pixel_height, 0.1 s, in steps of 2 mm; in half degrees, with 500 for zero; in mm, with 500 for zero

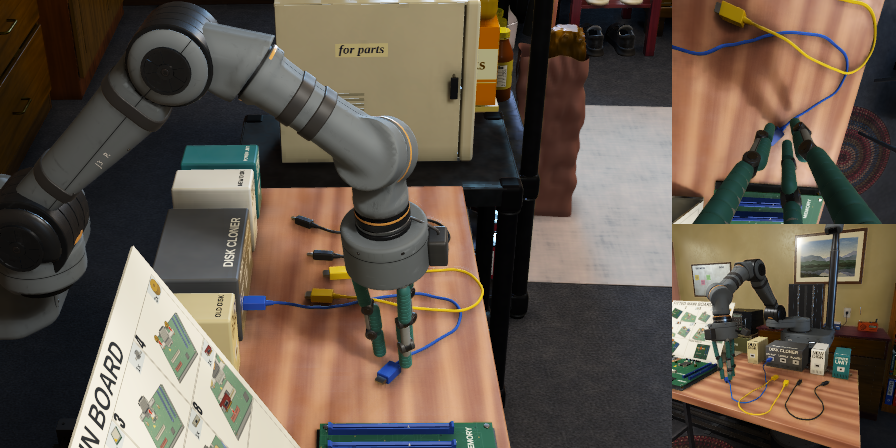R 62 841 1072, 10 99 12, 59 -16 79, 29. Camera 1727, -1 52 85, 100 2 0

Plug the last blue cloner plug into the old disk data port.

R396354436500500500500
